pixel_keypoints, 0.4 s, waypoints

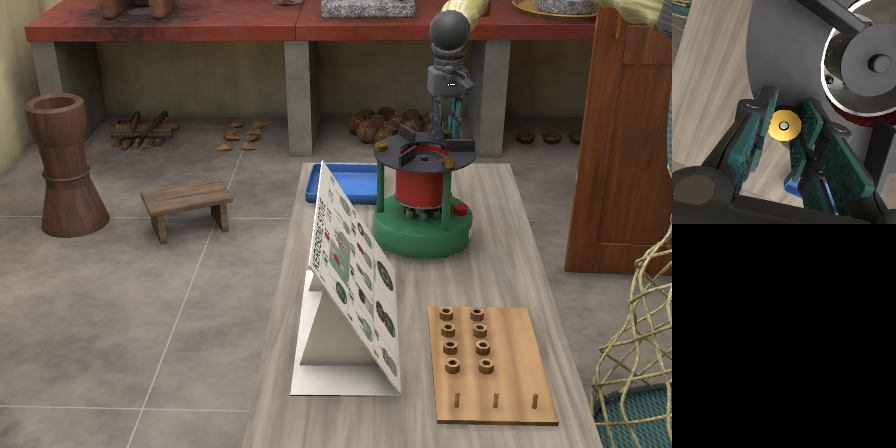R 252 -216 1915, 2 88 47, -98 10 -14, 23. Camera 943, -2 -88 -47

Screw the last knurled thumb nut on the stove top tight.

R610283500620357500596361499
